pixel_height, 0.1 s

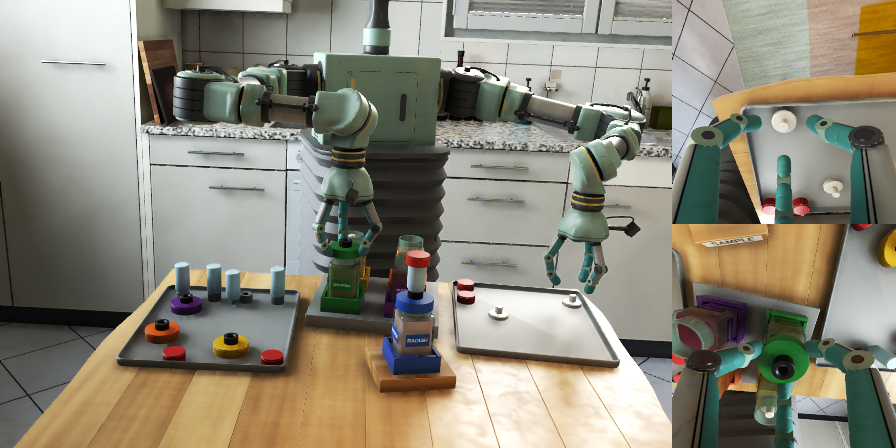R 30 381 1158, 0 100 -1, -90 0 44, 51, tips 0 -35 146, 29 17 146, -28 17 146. L 499 466 1251, 0 100 0, 33 0 -94, 58, tips 0 37 146, 32 -19 147, -32 -18 146. Base. Camera 525, 1 28 96, 100 -4 0

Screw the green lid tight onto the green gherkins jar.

R344246142501583500485t500516495i480488492m519489492 L575279059500500500499t500500500i500500500m500501500 B500500500
